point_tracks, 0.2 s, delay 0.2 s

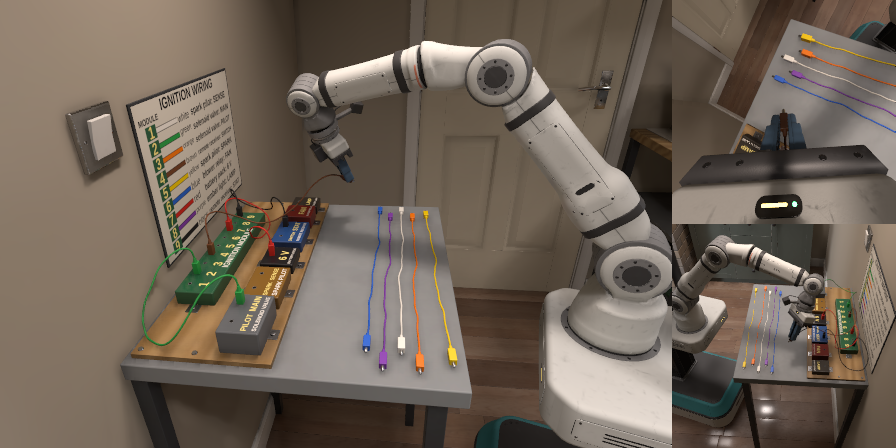R 26 -119 1026, 39 65 65, 39 53 -76, 11. Base. Camera 1350, -4 -89 -46
0: (325.7, 134.3, 0.948)
1: (343.1, 170.8, 1.038)
2: (348.3, 176.4, 1.014)
base: (0.000, 0.000, 0.000)

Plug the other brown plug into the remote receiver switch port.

0: (308.1, 116.7, 0.890)
1: (307.7, 166.0, 0.967)
2: (308.5, 170.2, 0.951)
